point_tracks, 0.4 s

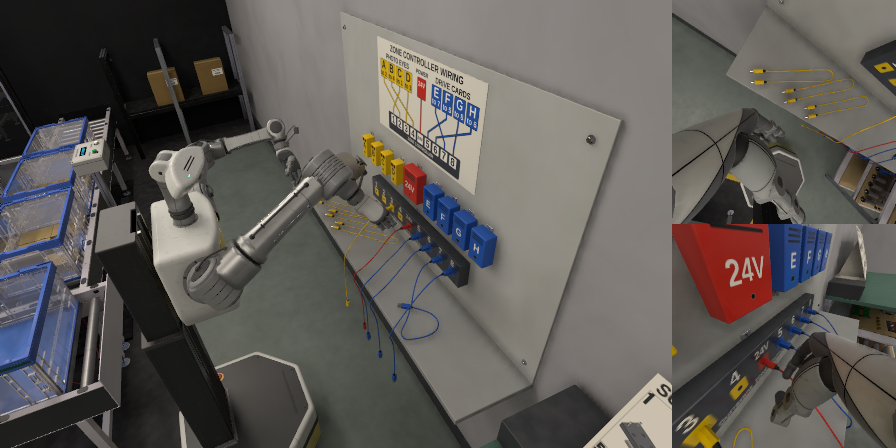R 184 -9 1482, 47 42 78, 59 51 -63, 10, tips 17 32 122, 18 70 124, 7 47 79, -11 44 71. L -165 -174 1689, 15 85 -51, -33 -44 -83, 104, tips 9 10 133, 25 -112 135, 6 -113 135, -11 -113 131. Base. Camera 1856, -10 -79 -60
0: (373.4, 205.4, 1.388)
1: (384.0, 218.4, 1.491)
2: (389.5, 222.7, 1.472)
3: (0.017, 0.032, 0.122)
4: (0.018, 0.070, 0.124)
5: (0.007, 0.047, 0.079)
6: (-0.011, 0.044, 0.071)
10: (291.5, 157.4, 1.750)
11: (287.8, 171.8, 1.637)
12: (300.3, 188.0, 1.740)
13: (0.009, 0.010, 0.133)
14: (0.025, -0.112, 0.135)
15: (0.006, -0.113, 0.135)
16: (-0.011, -0.113, 0.131)
base: (0.000, 0.000, 0.000)

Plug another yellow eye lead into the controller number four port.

0: (368.5, 201.1, 1.398)
1: (374.1, 212.9, 1.510)
2: (381.2, 215.8, 1.496)
5: (0.006, 0.047, 0.080)
10: (291.5, 157.4, 1.749)
11: (287.9, 171.9, 1.637)
12: (300.3, 188.0, 1.740)
15: (0.007, -0.113, 0.135)
